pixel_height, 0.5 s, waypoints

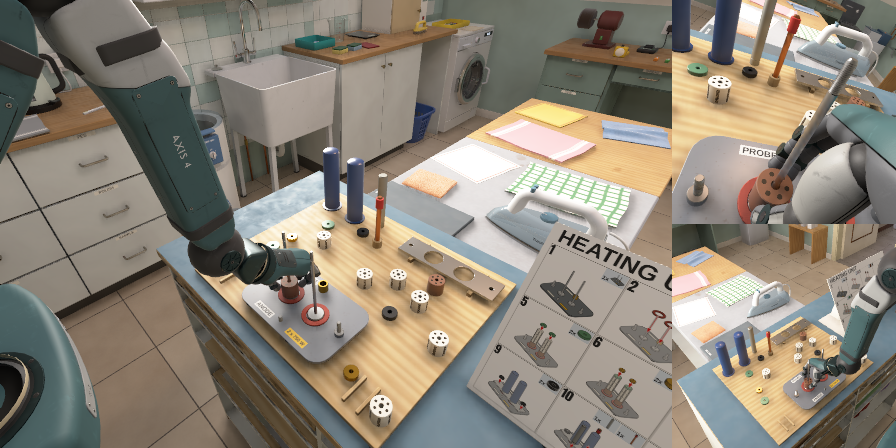R -99 528 517, -13 94 31, 93 0 38, 33, tips 16 21 124, 24 70 126, 7 69 125. Base. Camera 592, -1 60 80, 100 2 0

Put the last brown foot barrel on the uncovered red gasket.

R287269098500500500507t499499500i500505499m500504500
